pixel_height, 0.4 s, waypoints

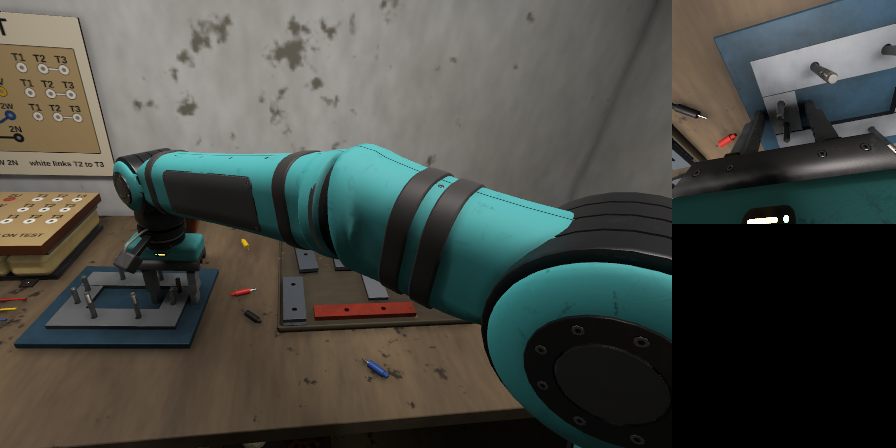R -258 437 486, 0 100 0, -100 0 -6, 56. Camera 465, 3 48 87, 100 -7 0

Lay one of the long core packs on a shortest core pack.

R175271076500499500500
